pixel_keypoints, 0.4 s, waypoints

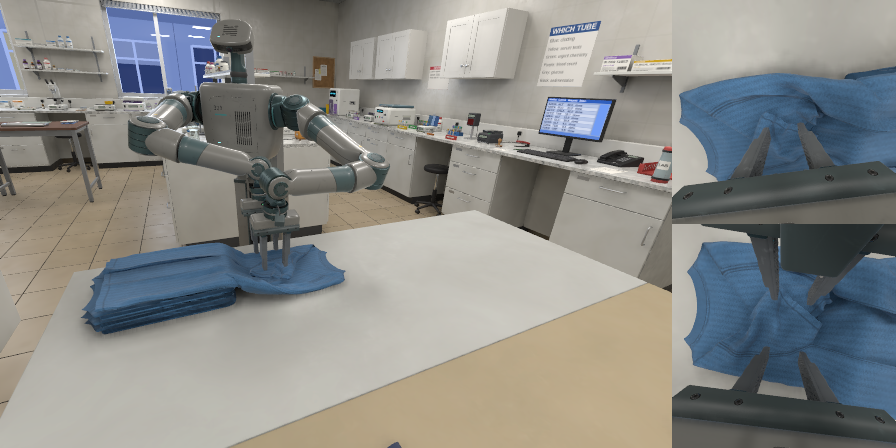R -230 78 1072, 2 96 28, -91 13 -40, 53. L -184 118 981, -10 87 49, -90 13 -41, 50. Base. Camera 555, 4 -92 -38

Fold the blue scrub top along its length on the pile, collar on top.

R430499516442547517421553517 L441525524429578520452571519 B500500500
